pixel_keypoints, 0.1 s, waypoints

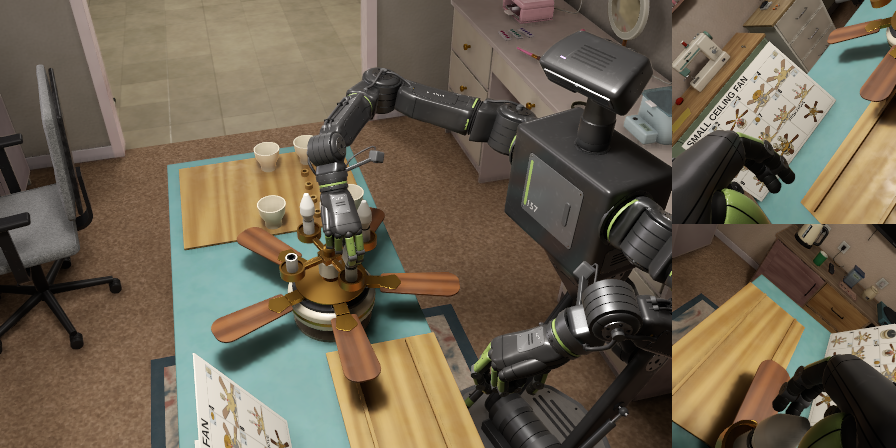R 30 59 1436, 4 77 63, 25 61 -76, 41, tips 15 18 124, 23 74 125, 6 75 125, -10 40 66, -21 39 59. L 265 245 1037, 3 77 63, 98 9 -16, 48, tips 15 -15 124, 24 -78 125, 6 -79 126, -9 -40 66, -22 -39 60. Base. Camera 1220, -4 -78 -63

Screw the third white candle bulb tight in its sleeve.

R511474499502530497524553501t500500500i500499500m500500500r500500500l500500500 L682659500697743500648734500t500501500i500500500m500499500r500500500l501501499 B500500500
